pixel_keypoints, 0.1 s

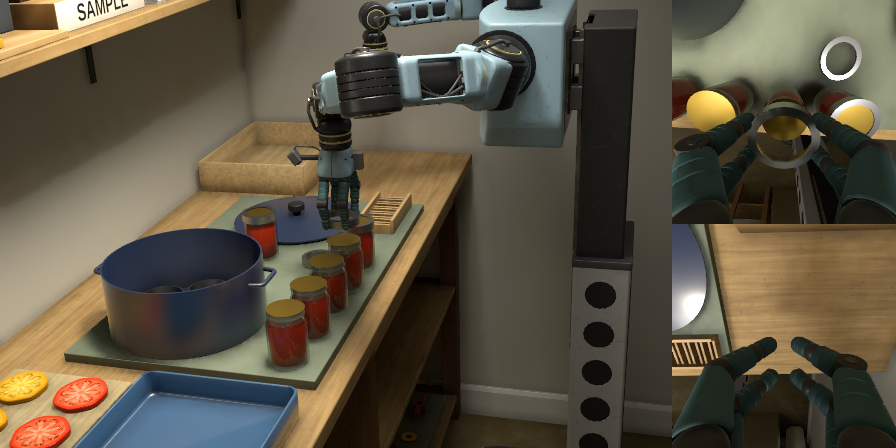R 103 -286 2248, 6 93 37, 31 -37 88, 13, tips 19 -14 131, 19 14 131, -19 14 131, -19 -14 131. L 9 -17 1705, 7 93 37, 24 -37 90, 52, tips 20 34 130, 19 -35 131, -19 -35 131, -19 35 131. Base. Camera 777, -6 -93 -37

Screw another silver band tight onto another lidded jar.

R538253500539327502542324499t500500500m500499500r500500500 L501409506509492501502508509t499468489i501550476m502550475r502450476 B500500500
